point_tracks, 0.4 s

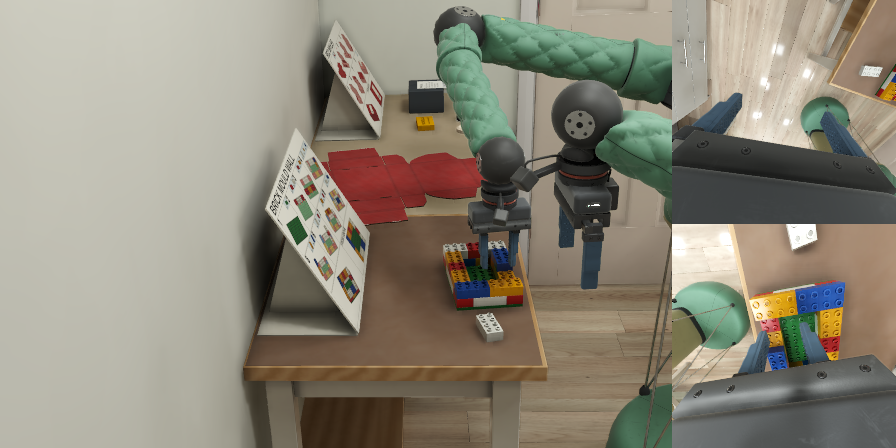R 314 70 1691, 6 90 44, -99 9 -5, 43. L 333 48 1202, 6 90 43, -1 -43 90, 110. Camera 894, -6 -90 -43
0: (498.4, 203.2, 1.639)
1: (513.1, 257.8, 1.693)
2: (480.9, 260.8, 1.690)
10: (581.6, 177.3, 1.151)
11: (564.7, 236.5, 1.261)
12: (589.3, 280.8, 1.144)

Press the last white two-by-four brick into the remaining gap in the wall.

0: (492.2, 235.8, 1.561)
1: (507.2, 291.6, 1.616)
2: (474.0, 295.7, 1.610)
10: (581.8, 176.8, 1.151)
11: (564.7, 236.1, 1.261)
12: (589.3, 280.2, 1.144)
